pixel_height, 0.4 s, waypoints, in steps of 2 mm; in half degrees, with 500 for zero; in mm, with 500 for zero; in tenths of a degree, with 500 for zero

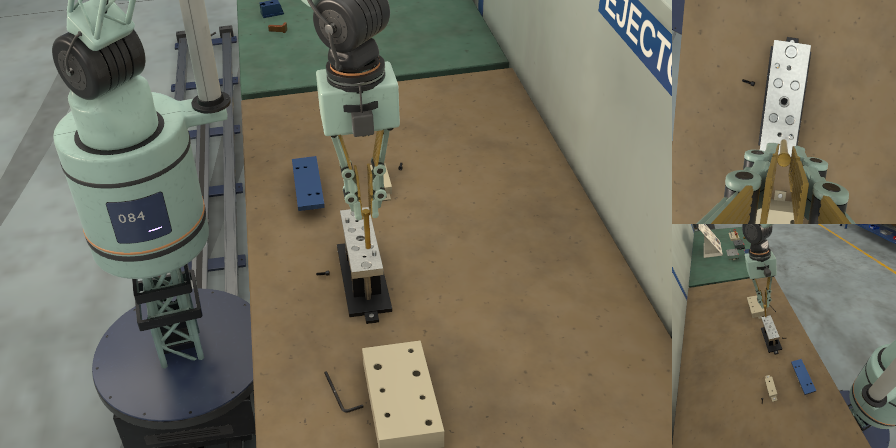R -13 860 1128, 1 100 -2, 99 -1 11, 13. Base. Camera 1944, -5 62 78, 100 7 0

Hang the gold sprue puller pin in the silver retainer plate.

R356191534502500501494 B500500500
